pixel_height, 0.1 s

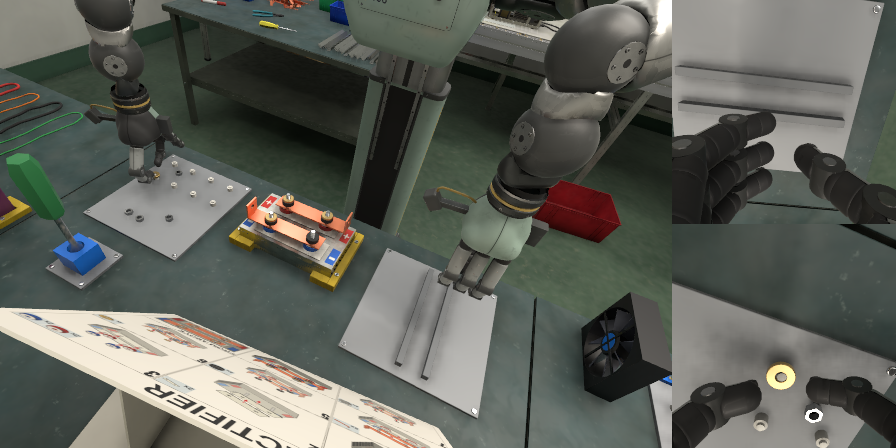R -325 492 584, 1 100 0, 2 0 100, 27, tips 0 -23 129, 23 100 131, 0 22 131, -23 98 133. L 239 397 304, -1 100 1, 40 0 92, 13, tips 0 16 145, 23 -15 146, 0 -15 147, -23 -15 147. Base. Camera 517, 9 72 69, 99 -12 0

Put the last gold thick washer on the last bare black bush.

R154172020500500500501t500500500i500503497m500500500r500504496 L461272120500500500501t500501500i500500500m500500500r500500500 B500500500
